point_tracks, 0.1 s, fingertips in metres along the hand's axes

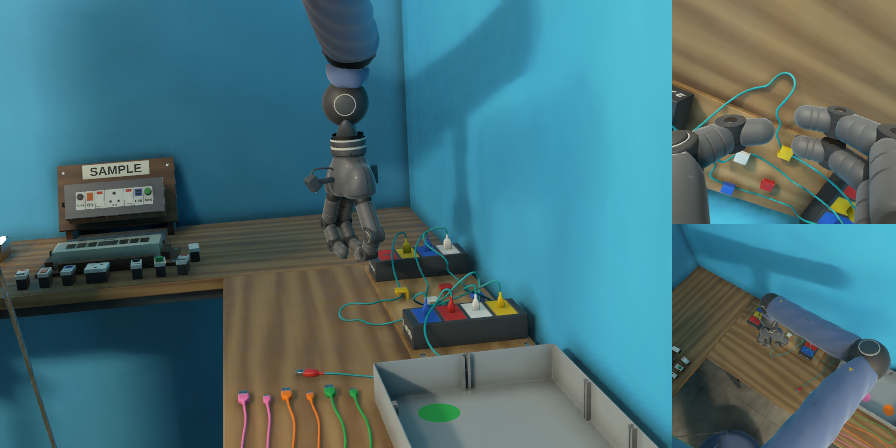R 34 57 1548, 7 97 24, -48 -18 86, 16, tips 0 -20 158, 15 18 160, -15 18 160. Base. Camera 537, -6 -97 -24
0: (350.6, 187.5, 1.519)
1: (360.4, 258.6, 1.533)
2: (350.1, 254.2, 1.563)
3 thumb: (0.000, -0.020, 0.158)
4 index: (0.015, 0.018, 0.160)
5 middle: (-0.015, 0.018, 0.160)
base: (0.000, 0.000, 0.000)

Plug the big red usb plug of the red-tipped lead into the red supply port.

0: (350.8, 185.4, 1.518)
1: (360.8, 256.6, 1.532)
2: (349.7, 252.3, 1.562)
3 thumb: (0.000, -0.021, 0.159)
